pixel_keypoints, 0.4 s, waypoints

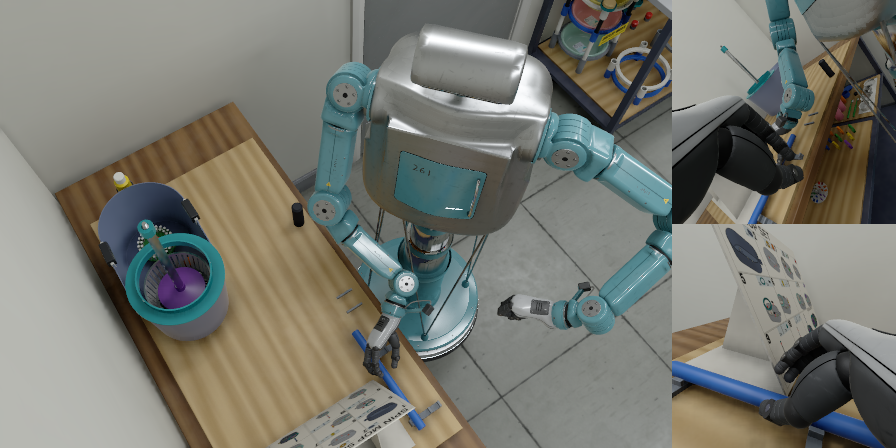R 128 366 1739, 17 92 34, -80 33 -51, 34, tips 15 22 125, 21 71 125, 4 71 125. L 413 218 1644, -31 35 88, 92 35 18, 2, tips 15 -34 124, 16 -59 125, 6 -44 74. Base. Camera 1775, -2 -46 -89

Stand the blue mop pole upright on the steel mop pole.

R540658512556710512538726510t500500500i501500500m500500500 L697614500672634500666632500t500500500i500500500m500500500 B500500500
